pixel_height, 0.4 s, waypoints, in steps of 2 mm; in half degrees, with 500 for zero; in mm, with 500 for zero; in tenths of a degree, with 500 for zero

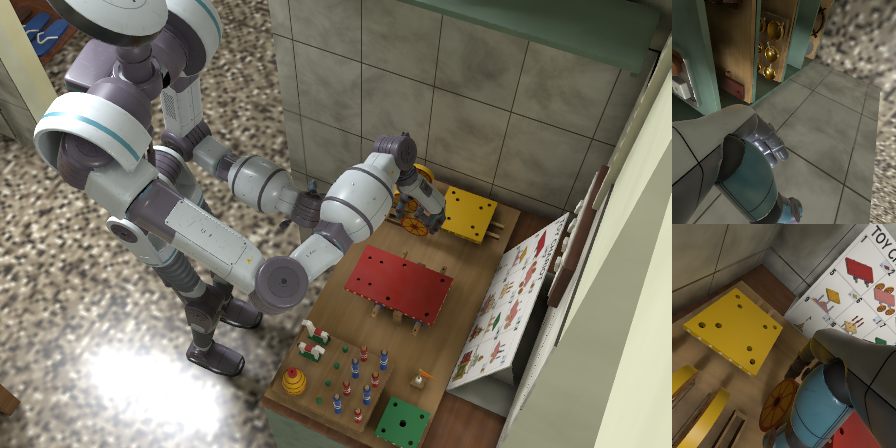R 165 1653 1062, -20 98 -7, 89 15 -43, 48, tips 22 11 153, 22 103 155, 8 54 80. L -96 1874 1320, -16 34 93, -70 -70 14, 56, tips 22 -19 153, 30 -96 155, 6 -96 154. Base. Camera 2585, -3 84 54, 100 3 0

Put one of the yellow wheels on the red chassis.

R443249460519500536485t501518499i502483499m500501499 L322190356t500500500i500500500m500500500 B500500500
